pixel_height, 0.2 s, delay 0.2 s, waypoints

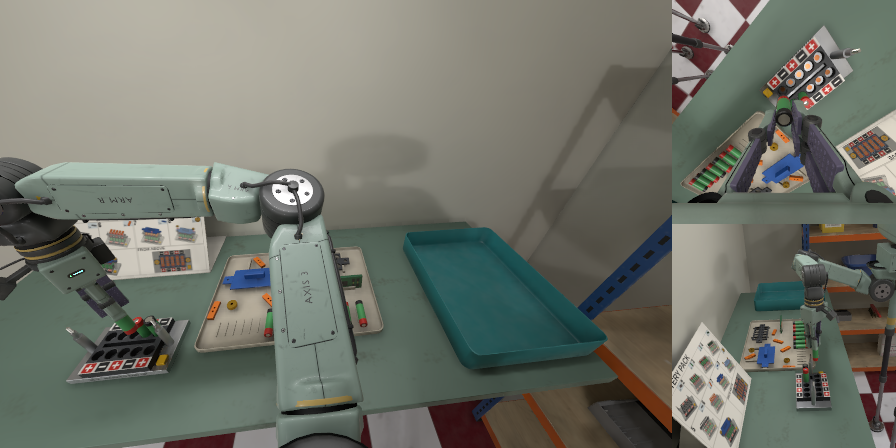R -422 382 261, 1 100 -1, -80 1 60, 20. Base. Camera 566, 0 58 81, 100 0 0

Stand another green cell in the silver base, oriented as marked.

R108303155501531501480 B500500500
